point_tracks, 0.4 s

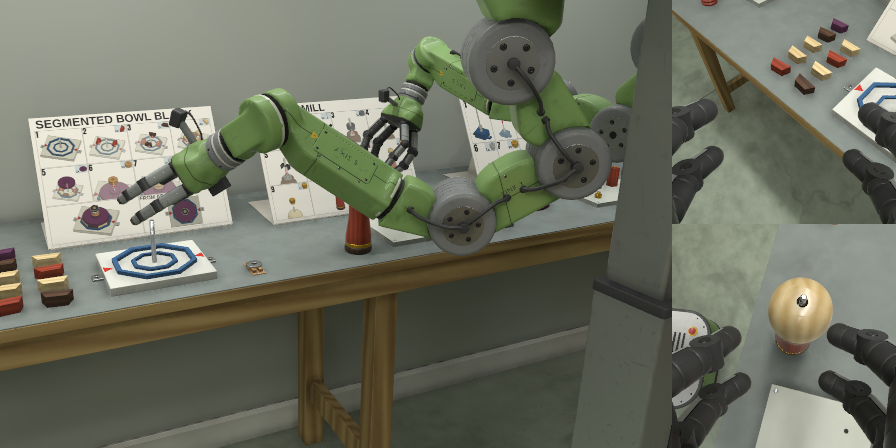R 99 -134 1590, -42 91 -5, -66 -27 70, 56, tips 18 -35 147, 18 36 147, -18 33 147, -18 -32 147. L -290 -41 1153, -78 42 46, 35 -31 88, 92, tips 18 57 147, 18 -52 147, -18 -52 147, -18 52 147. Base. Camera 603, 2 -94 -34
0: (403.7, 111.6, 1.596)
1: (393.1, 165.0, 1.564)
2: (368.5, 157.5, 1.617)
3: (0.018, -0.035, 0.147)
4: (0.018, 0.036, 0.147)
5: (-0.018, 0.033, 0.147)
6: (-0.018, -0.032, 0.147)
10: (204.6, 162.1, 1.098)
11: (170.4, 187.3, 1.203)
12: (129.9, 207.4, 1.103)
13: (0.018, 0.057, 0.147)
14: (0.018, -0.052, 0.147)
15: (-0.018, -0.052, 0.147)
16: (-0.018, 0.052, 0.147)
base: (0.000, 0.000, 0.000)

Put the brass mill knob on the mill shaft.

0: (414.2, 127.5, 1.635)
1: (420.4, 182.2, 1.635)
2: (396.4, 179.8, 1.649)
3: (0.018, -0.025, 0.146)
4: (0.018, 0.025, 0.146)
5: (-0.018, 0.026, 0.147)
6: (-0.018, -0.024, 0.146)
10: (215.5, 173.6, 1.122)
11: (192.0, 188.2, 1.236)
12: (148.4, 201.8, 1.165)
13: (0.018, 0.047, 0.147)
14: (0.018, -0.042, 0.147)
15: (-0.018, -0.042, 0.147)
16: (-0.018, 0.042, 0.147)
